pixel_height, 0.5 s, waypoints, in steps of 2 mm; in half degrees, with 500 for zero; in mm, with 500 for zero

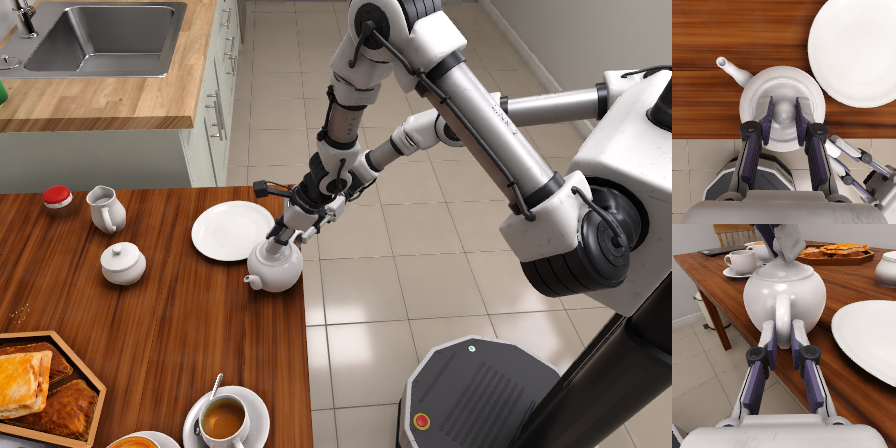R -44 800 734, -53 8 -84, -85 0 53, 13. L -97 734 651, -51 86 -3, -7 0 100, 23. Camera 1610, 3 72 69, 100 -4 0

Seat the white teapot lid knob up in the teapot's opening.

R301233406500500500487 L273240438500500500478
